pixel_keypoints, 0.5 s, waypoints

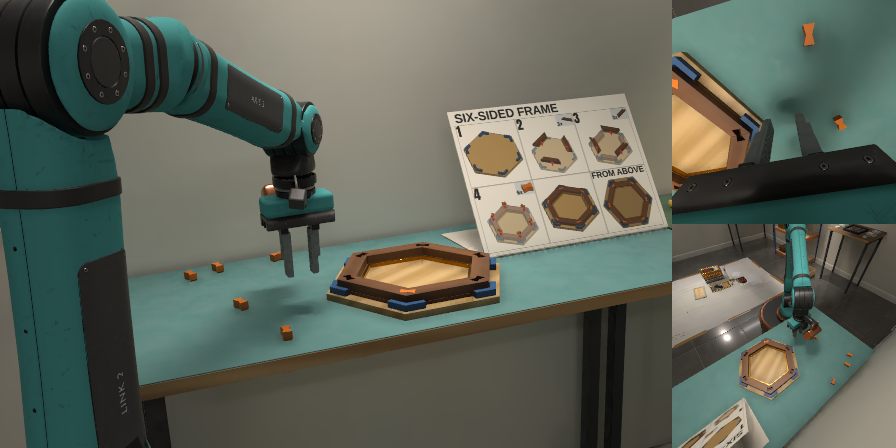R -55 69 1212, 7 96 26, -95 15 -29, 31. Camera 455, -6 -96 -26

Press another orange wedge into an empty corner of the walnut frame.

R398480523418579528392590517
